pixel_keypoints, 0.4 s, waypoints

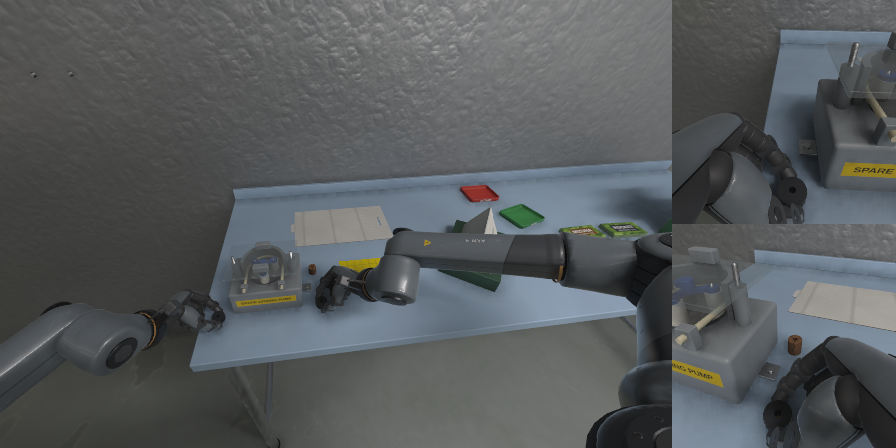R -28 180 633, -54 74 40, -17 -56 81, 7, tips 15 30 123, 25 64 124, 6 44 72, -13 40 64. L -268 207 602, 54 51 67, 46 49 -74, 8, tips 16 -28 123, 25 -63 124, 6 -44 72, -13 -41 64. Base. Head -14 39. Camera 1404, 0 -78 -63

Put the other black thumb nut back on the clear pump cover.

R516551479487610485486600476t505519494i498481493m500500495r500500495 L322602474377635483375625473t503483494i499516494m500500495r500500496 B500500500 E500500
